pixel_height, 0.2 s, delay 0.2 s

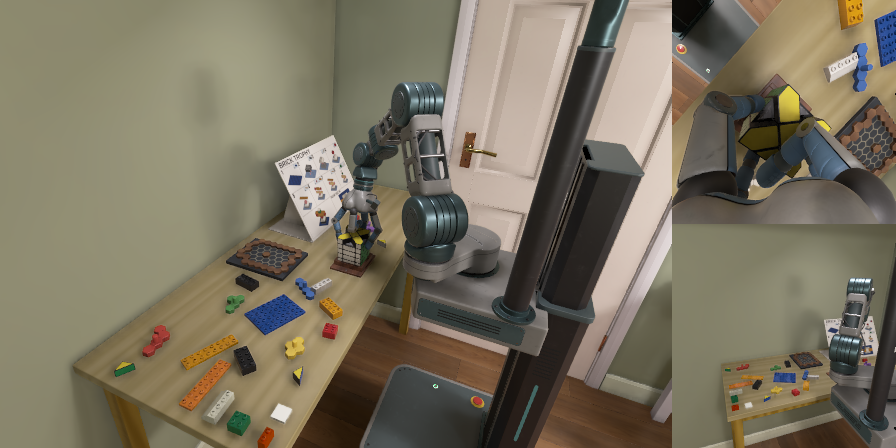R 78 612 1049, -12 96 -26, -91 0 42, 73, tips 0 -47 159, -23 0 98, 0 45 157, -62 0 158. Base. Camera 701, 2 47 88, 100 -4 0

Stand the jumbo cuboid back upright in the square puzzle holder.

R353238092492500504485t500505499i500500500m500489498r500500500 B500500500
